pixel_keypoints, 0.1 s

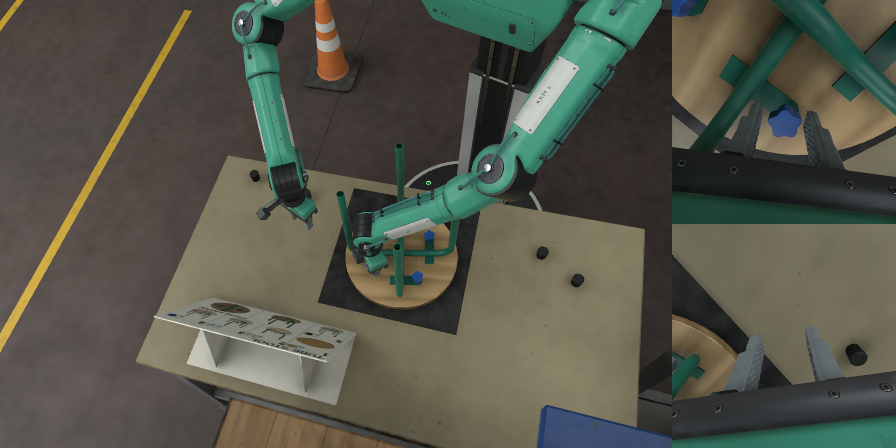R -93 -10 1532, 13 48 87, -75 -53 40, 43. L 97 110 1519, 10 45 89, 41 79 -45, 42. Base. Camera 1431, -12 -48 -87

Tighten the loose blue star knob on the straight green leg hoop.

R457459500474502500457484500 L533531500543568502526550498 B500500500
